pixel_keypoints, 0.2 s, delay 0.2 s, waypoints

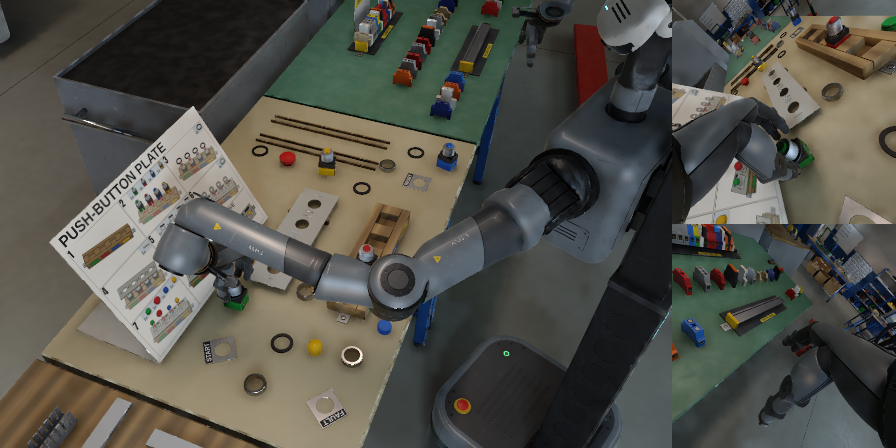R 511 -461 1651, 0 71 71, 12 -70 70, 96, tips 17 -13 122, 29 106 123, 6 107 125, -18 107 121. L -198 118 1213, 0 71 70, -39 65 -65, 48, tips 17 -14 124, 26 -79 125, 6 -79 125, -13 -40 66. Base. Camera 991, 0 -71 -71

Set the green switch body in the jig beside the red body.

R700176500 L391527500392605504406575497t500493500i500507500m500509500r500499499
